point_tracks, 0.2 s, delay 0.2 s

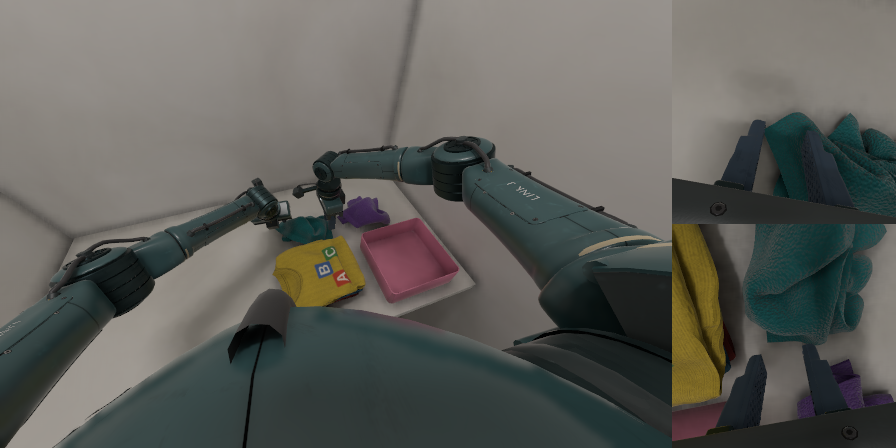R -21 -8 717, -1 64 77, -33 -72 60, 32. L -197 -13 748, -7 20 98, 98 -18 11, 33. Base. Head -14 50. Camera 1399, 0 -64 -77
0: (327.9, 192.4, 0.625)
1: (331.2, 226.4, 0.701)
2: (326.0, 214.6, 0.733)
10: (268.3, 209.9, 0.631)
11: (284.0, 217.7, 0.751)
12: (268.1, 220.5, 0.745)
base: (0.000, 0.000, 0.000)
head: (-0.245, 0.873)

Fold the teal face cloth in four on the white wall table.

0: (328.5, 200.5, 0.650)
1: (331.6, 232.5, 0.726)
2: (326.6, 220.9, 0.758)
10: (271.3, 213.3, 0.649)
11: (286.8, 221.2, 0.769)
12: (271.1, 222.6, 0.765)
